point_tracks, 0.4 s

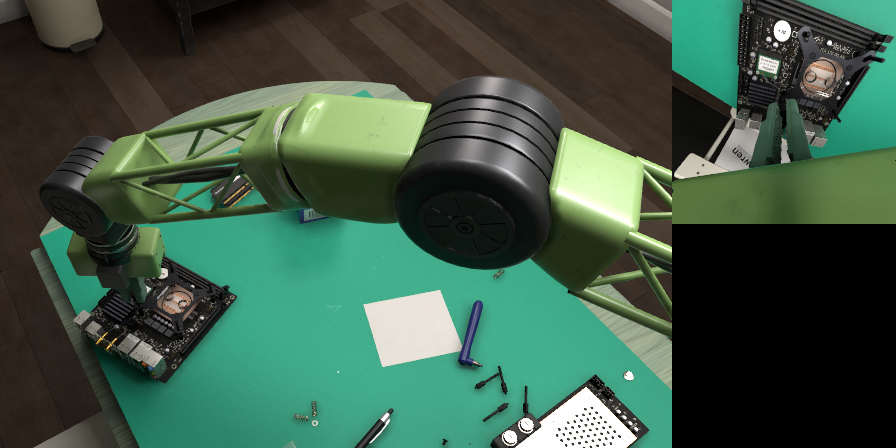R -289 107 975, -2 63 78, 100 3 1, 9. Base. Camera 884, 2 -63 -78
0: (115.8, 247.7, 0.882)
1: (125.1, 297.1, 0.975)
2: (145.0, 297.6, 0.975)
base: (0.000, 0.000, 0.000)

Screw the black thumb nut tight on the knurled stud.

0: (115.8, 247.5, 0.882)
1: (128.6, 292.0, 0.980)
2: (141.6, 302.5, 0.970)
